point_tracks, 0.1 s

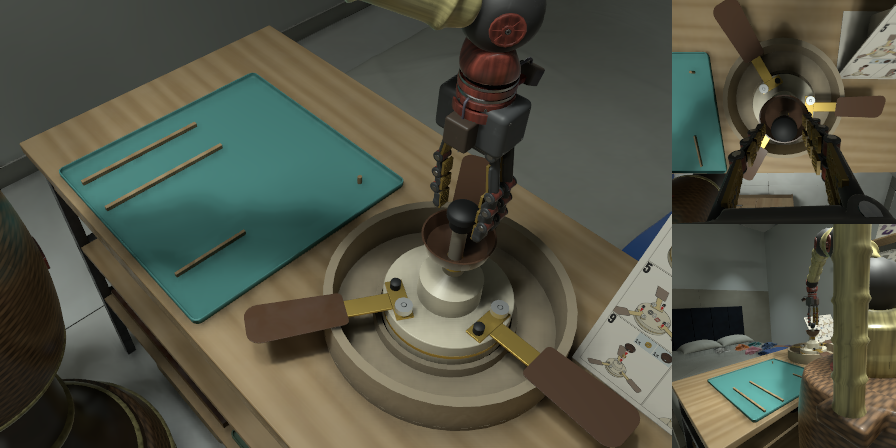R 163 -22 853, 1 67 74, 70 53 -49, 60. Base. Camera 868, -1 -67 -74
0: (476.9, 132.9, 0.764)
1: (439.0, 189.8, 0.872)
2: (488.5, 222.1, 0.833)
base: (0.000, 0.000, 0.000)

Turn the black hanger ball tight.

0: (477.4, 129.1, 0.759)
1: (439.3, 186.7, 0.868)
2: (489.2, 219.0, 0.829)
